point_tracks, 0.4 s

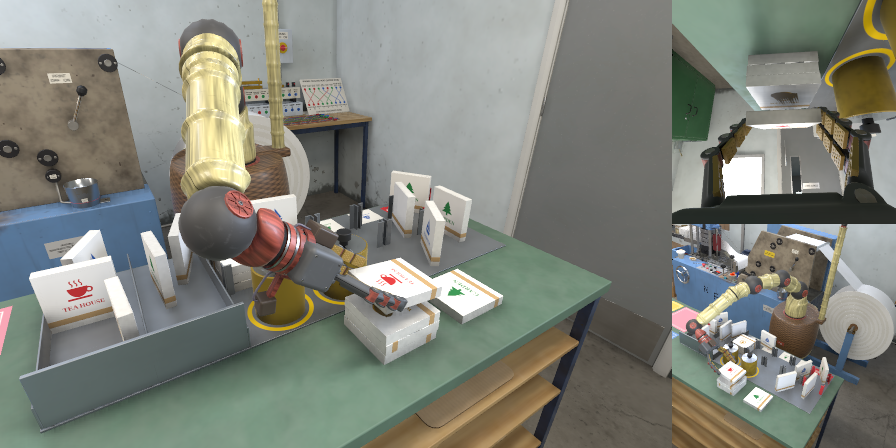R 61 95 589, 69 34 64, -53 -37 77, 103. Base. Camera 456, 1 -90 -43
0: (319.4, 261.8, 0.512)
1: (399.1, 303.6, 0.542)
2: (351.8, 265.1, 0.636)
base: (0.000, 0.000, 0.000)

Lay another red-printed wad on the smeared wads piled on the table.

0: (322.0, 268.3, 0.519)
1: (397.4, 309.3, 0.553)
2: (354.0, 273.0, 0.640)
